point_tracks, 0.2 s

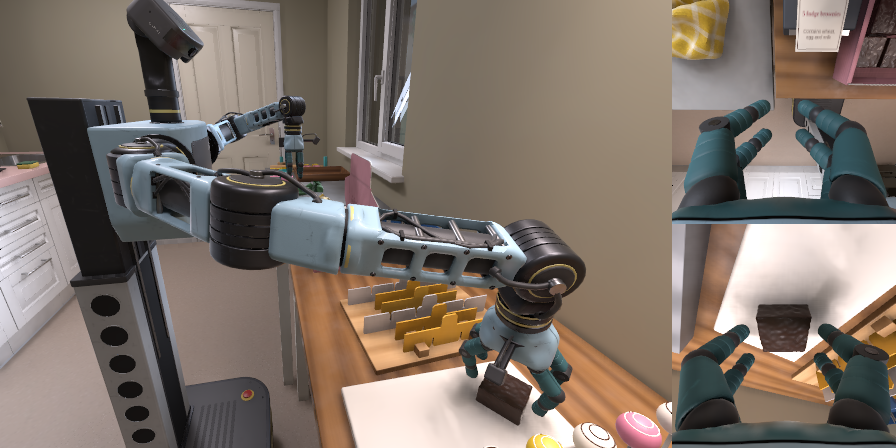R 249 221 446, 17 83 53, -73 -25 63, 71, tips 19 -44 131, 19 43 131, -19 43 131, -19 -43 131. L -147 -179 1090, -1 94 35, 22 35 -91, 28, tips 19 22 131, 19 -22 131, -19 -22 131, -19 22 131. Base. Camera 420, 1 -94 -35
0: (519.5, 321.2, 0.382)
1: (543.8, 395.2, 0.417)
2: (475.4, 359.4, 0.474)
3: (0.019, -0.044, 0.131)
4: (0.019, 0.043, 0.131)
5: (-0.019, 0.043, 0.131)
6: (-0.019, -0.043, 0.131)
10: (292.4, 137.3, 1.048)
11: (294.1, 173.7, 1.069)
12: (292.9, 171.1, 1.112)
13: (0.019, 0.022, 0.131)
14: (0.019, -0.022, 0.131)
15: (-0.019, -0.022, 0.131)
16: (-0.019, 0.022, 0.131)
base: (0.000, 0.000, 0.000)

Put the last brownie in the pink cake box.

0: (516.1, 336.6, 0.389)
1: (540.9, 408.5, 0.423)
2: (473.0, 371.1, 0.482)
4: (0.019, 0.044, 0.131)
5: (-0.019, 0.044, 0.131)
6: (-0.019, -0.044, 0.131)
10: (292.4, 137.3, 1.048)
11: (294.2, 173.7, 1.069)
12: (292.9, 171.1, 1.112)
